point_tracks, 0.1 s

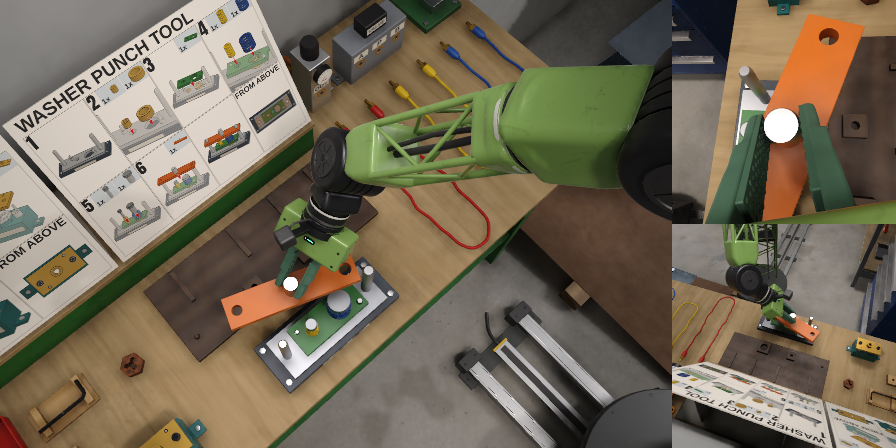R -74 104 984, -40 78 48, -83 -53 17, 24. Camera 1118, 0 -37 -93
0: (317.0, 229.9, 0.927)
1: (299.3, 297.1, 0.981)
2: (276.2, 281.7, 0.988)

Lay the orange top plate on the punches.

0: (320.6, 226.0, 0.925)
1: (302.5, 294.0, 0.974)
2: (290.9, 288.6, 0.977)
